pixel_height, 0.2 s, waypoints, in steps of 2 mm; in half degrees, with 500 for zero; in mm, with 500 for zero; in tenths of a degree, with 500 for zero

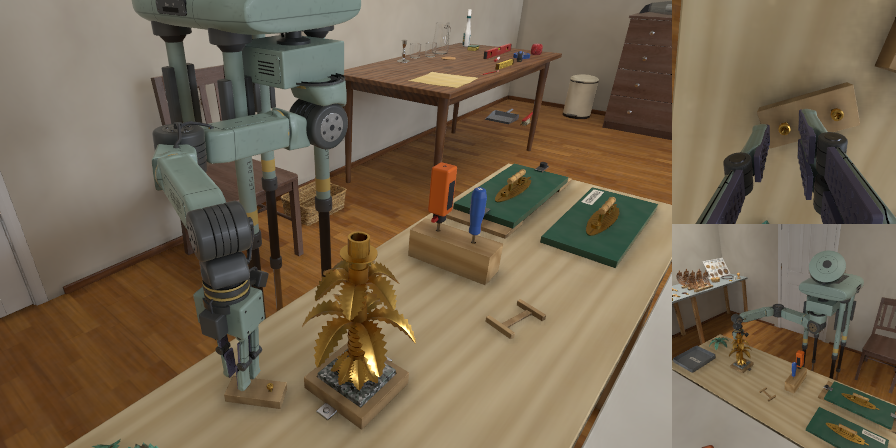R -156 553 545, 0 100 0, 90 0 -45, 24. Base. Camera 1367, 0 48 88, 100 1 0

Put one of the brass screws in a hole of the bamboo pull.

R238373400
